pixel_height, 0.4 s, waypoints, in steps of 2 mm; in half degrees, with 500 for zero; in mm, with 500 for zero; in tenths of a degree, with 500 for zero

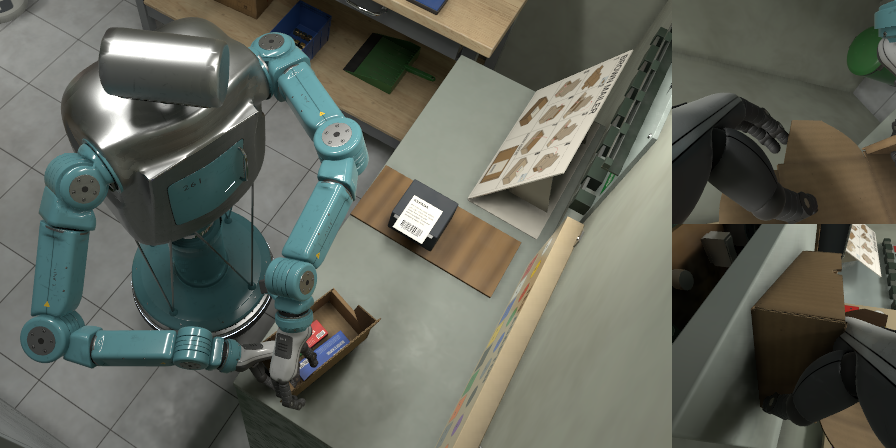R 2 1340 331, 55 62 -56, 76 -8 65, 5, tips 14 33 125, 20 52 125, 4 54 125. L 34 1196 303, 43 88 -18, 40 0 92, 60, tips 15 -10 124, 21 -84 125, 4 -84 126. Base. Camera 2209, 7 88 47, 100 -8 0

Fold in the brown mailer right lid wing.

R285386428496499498495t502514496i500492497m500498498 L300381498500524500500t500500500i500500500m500500500 B500500500
